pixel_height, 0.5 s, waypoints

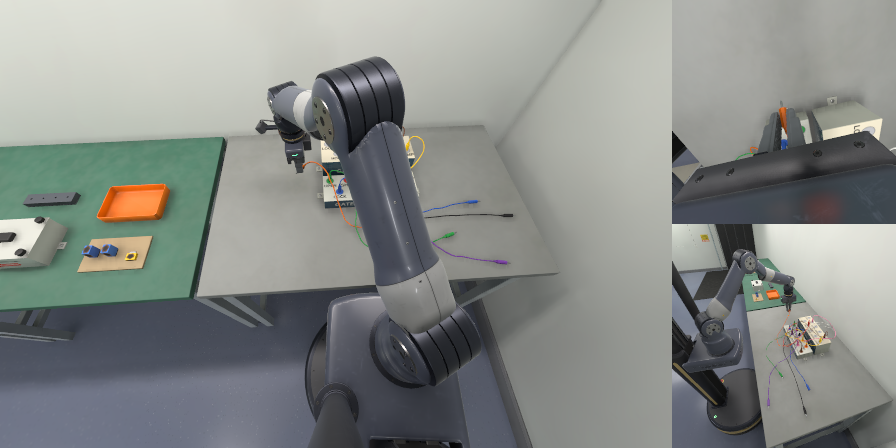R -112 597 544, 2 100 1, -11 -1 99, 11. Base. Camera 740, 0 87 50, 100 0 0

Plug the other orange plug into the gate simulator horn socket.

R328131203507501432489 B500500500
